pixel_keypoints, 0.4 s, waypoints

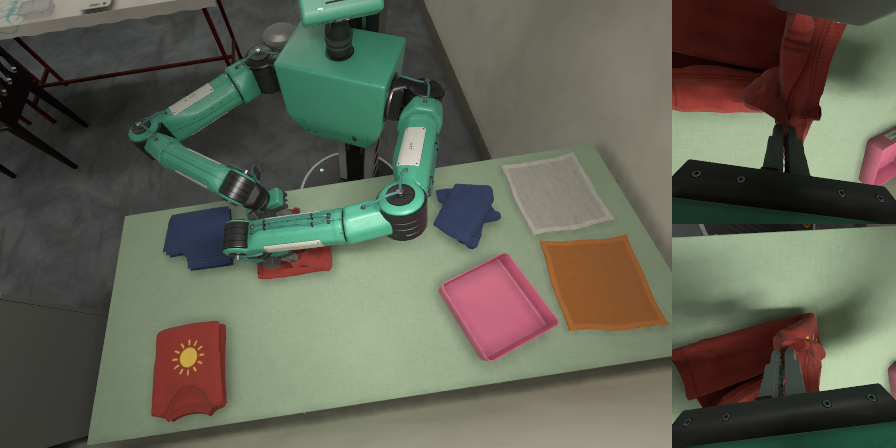R -149 -27 921, 46 30 83, 87 -30 -38, 4. L -125 97 863, 46 30 83, 88 -30 -38, 3. Base. Camera 947, -6 -40 -91

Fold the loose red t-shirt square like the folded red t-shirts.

R415474530439494525443492528 L418542533448554531444556527 B500500500
